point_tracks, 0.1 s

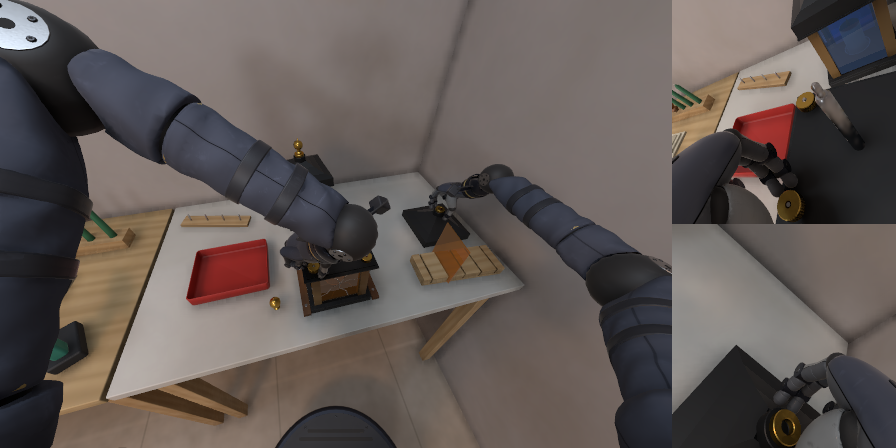R 352 -44 773, 0 70 72, -31 -68 66, 47, tips 15 16 124, 24 78 125, 6 78 126, -10 40 66, -22 39 60. L -49 91 489, 0 71 70, 73 48 -49, 32, tips 15 -23 125, 24 -70 126, 7 -70 126, -10 -40 66, -22 -40 59. Base. Head 0 45. Camera 589, 0 -71 -70
0: (451.4, 180.6, 0.687)
1: (444.7, 216.5, 0.751)
2: (432.6, 203.8, 0.795)
3: (0.015, 0.016, 0.124)
4: (0.024, 0.078, 0.125)
5: (0.006, 0.078, 0.126)
6: (-0.010, 0.040, 0.066)
7: (-0.022, 0.039, 0.060)
10: (307.7, 226.3, 0.405)
11: (320.7, 272.5, 0.477)
12: (304.4, 258.7, 0.502)
13: (0.015, -0.023, 0.125)
14: (0.024, -0.070, 0.126)
15: (0.007, -0.070, 0.126)
16: (-0.010, -0.040, 0.066)
17: (-0.022, -0.040, 0.059)
base: (0.000, 0.000, 0.000)
head: (0.001, 0.782)

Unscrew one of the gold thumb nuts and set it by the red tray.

0: (451.6, 180.5, 0.687)
1: (444.9, 216.4, 0.750)
2: (432.7, 203.6, 0.795)
5: (0.006, 0.079, 0.126)
7: (-0.021, 0.039, 0.060)
10: (307.6, 226.3, 0.405)
11: (315.9, 274.8, 0.473)
12: (309.2, 256.0, 0.507)
13: (0.016, -0.024, 0.125)
17: (-0.022, -0.039, 0.059)
head: (0.002, 0.783)
